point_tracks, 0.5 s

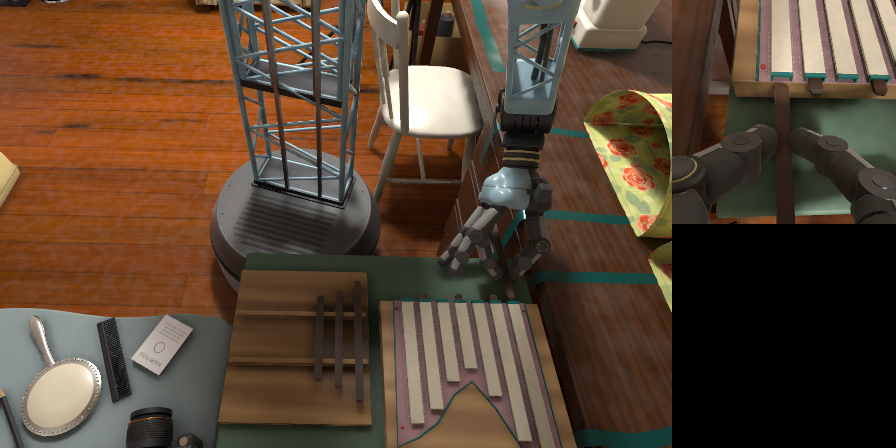R 302 77 769, -10 99 11, -100 -10 0, 7, tips 0 -17 176, 30 95 176, 0 13 179, -30 103 173. Camera 706, 2 -58 -81
0: (514.0, 199.2, 0.755)
1: (511.8, 266.9, 0.769)
2: (497.0, 265.5, 0.769)
3: (0.000, -0.017, 0.176)
4: (0.030, 0.095, 0.176)
5: (0.000, 0.013, 0.179)
6: (-0.030, 0.103, 0.173)

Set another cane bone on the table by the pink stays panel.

0: (517.3, 208.1, 0.743)
1: (512.6, 276.6, 0.757)
2: (501.3, 275.4, 0.757)
3: (0.000, -0.007, 0.173)
5: (0.000, -0.002, 0.173)
6: (-0.030, 0.108, 0.170)
